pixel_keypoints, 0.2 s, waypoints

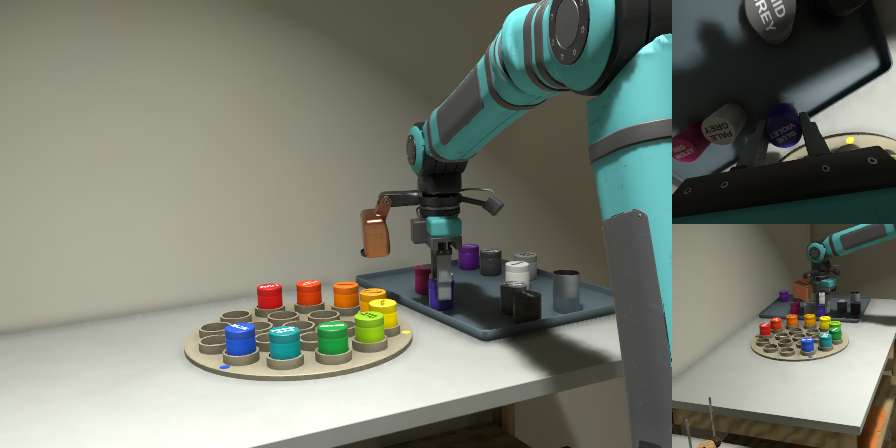R 169 103 1221, 5 98 17, 5 17 -98, 40. Camera 362, -5 -98 -17

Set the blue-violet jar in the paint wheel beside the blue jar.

R596448487594555484601566488
